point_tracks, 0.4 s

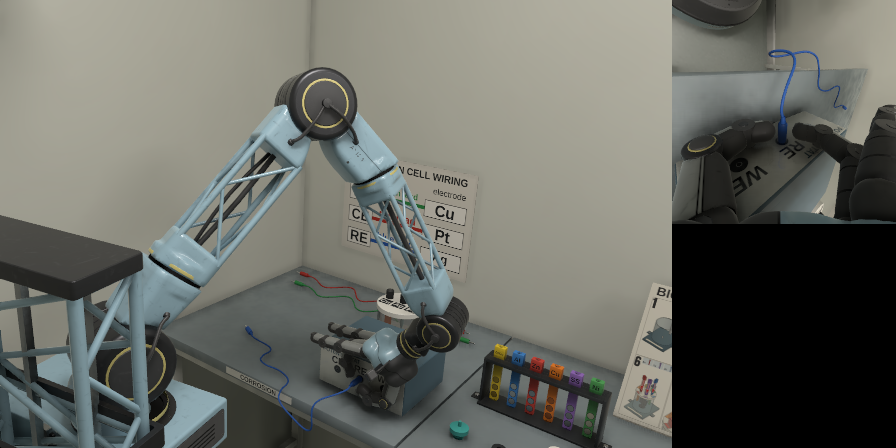R 38 334 1361, -58 54 61, -55 -81 19, 20, tips 0 -23 158, 30 121 160, 0 20 160, -30 121 160. Base. Camera 1597, 5 -95 -31
0: (388.6, 357.5, 1.289)
1: (358.1, 389.3, 1.358)
2: (347.5, 373.1, 1.365)
3: (0.000, -0.023, 0.158)
4: (0.030, 0.121, 0.160)
5: (0.000, 0.020, 0.160)
6: (-0.030, 0.121, 0.160)
base: (0.000, 0.000, 0.000)

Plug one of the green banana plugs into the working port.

0: (391.3, 341.6, 1.257)
1: (360.2, 375.3, 1.325)
2: (349.3, 358.9, 1.333)
4: (0.030, 0.125, 0.157)
6: (-0.030, 0.125, 0.157)
